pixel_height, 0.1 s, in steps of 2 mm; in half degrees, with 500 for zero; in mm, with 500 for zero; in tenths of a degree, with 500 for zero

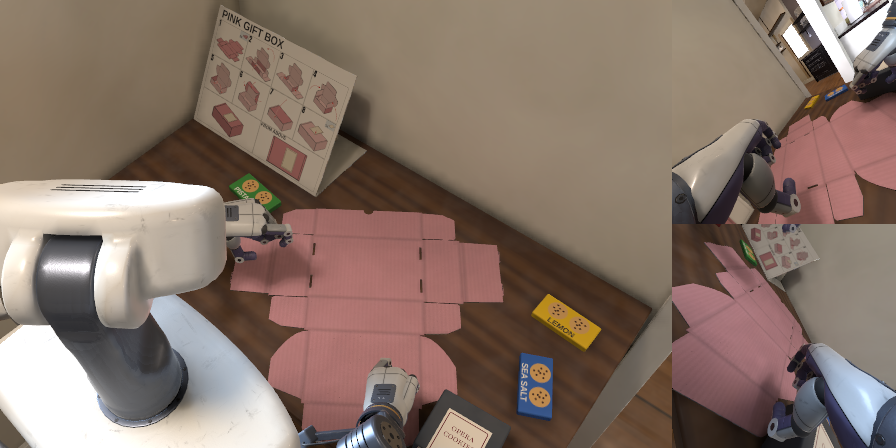R 79 1041 435, 26 95 16, 6 -18 98, 30, tips 16 16 107, 16 78 108, 6 44 74, -10 40 66, -21 39 60. L -125 946 675, 43 90 5, -90 43 -10, 30, tips 16 -16 107, 16 -78 108, 6 -44 74, -10 -40 66, -21 -39 60. Base. Camera 1866, -1 79 61, 100 1 0

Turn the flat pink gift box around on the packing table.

R390402413500500500499t500500500i499500500m500499500r500500499l500499500 L295255456500501507501t500501500i500501501m500500500r500500501l500500500 B500500500
